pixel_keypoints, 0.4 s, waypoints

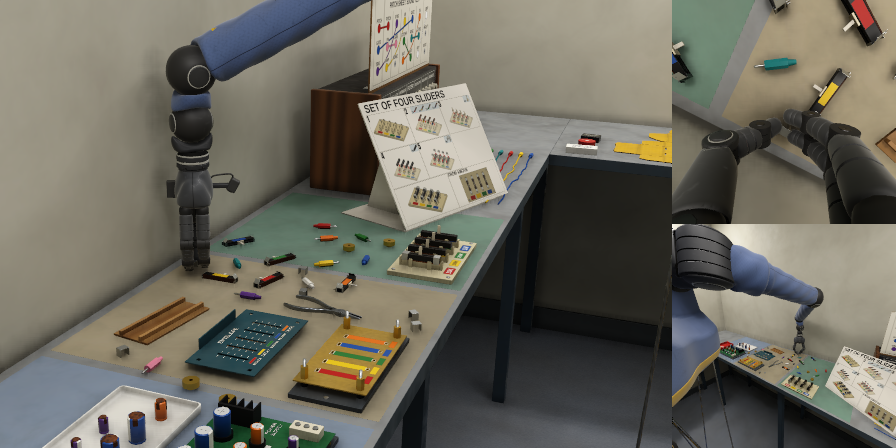R -267 64 1637, -1 95 31, 13 31 -94, 4, tips 0 -14 176, 15 8 176, -15 15 178. Base. Camera 1465, 2 -95 -32

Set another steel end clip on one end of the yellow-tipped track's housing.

R376421492378510491379514494t500505498i500500500m500494498 B500500500
